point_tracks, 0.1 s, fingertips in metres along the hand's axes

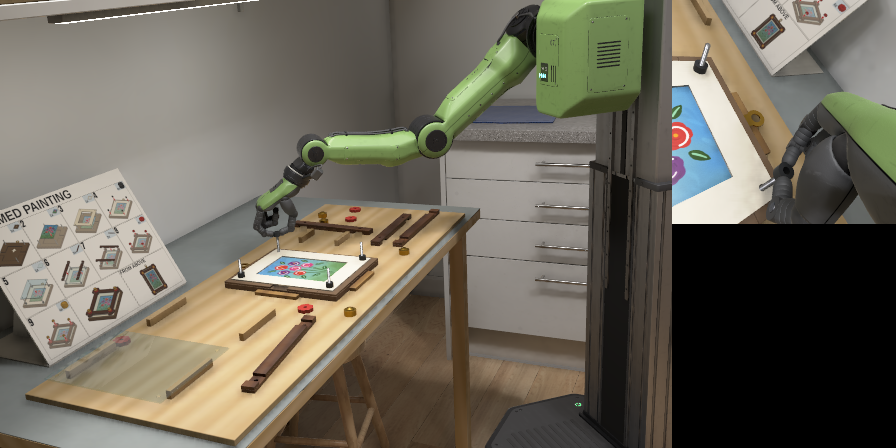R -140 31 1868, 7 95 30, -99 11 -12, 4, tips 17 33 107, 19 59 108, 7 44 67, -10 41 60. Base. Camera 648, -7 -95 -30
0: (270.4, 187.0, 1.832)
1: (280.4, 235.6, 1.869)
2: (270.4, 236.7, 1.866)
3 thumb: (0.017, 0.033, 0.107)
4 index: (0.019, 0.059, 0.108)
5 middle: (0.007, 0.044, 0.067)
6 ring: (-0.010, 0.041, 0.060)
base: (0.000, 0.000, 0.000)

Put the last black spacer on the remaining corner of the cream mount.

0: (270.6, 187.1, 1.832)
1: (280.0, 235.7, 1.870)
2: (271.2, 236.7, 1.867)
3 thumb: (0.017, 0.034, 0.106)
4 index: (0.019, 0.056, 0.106)
